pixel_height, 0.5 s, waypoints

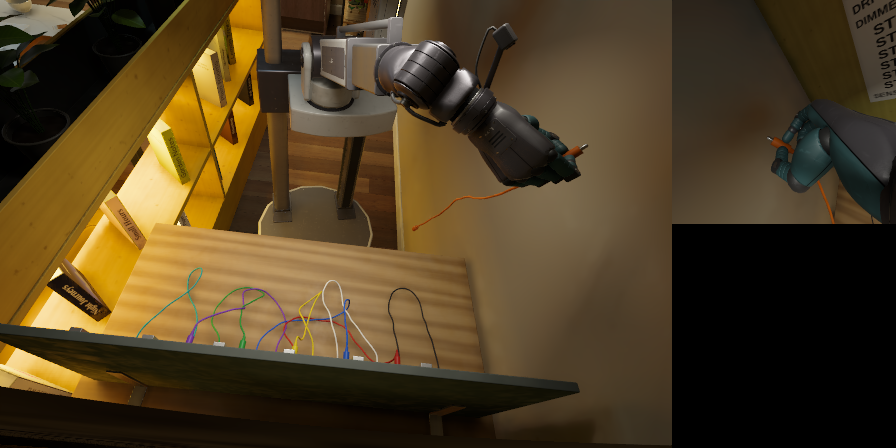R 352 293 342, 94 32 9, 10 0 -100, 0, tips 18 36 105, 19 57 104, 7 34 80, -8 30 73, -18 31 65. Base. Camera 899, 8 81 58, 100 -9 0

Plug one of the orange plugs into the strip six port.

R501109637500495501501t501510495i501492495m500500498r500500497l501500499 B500500500
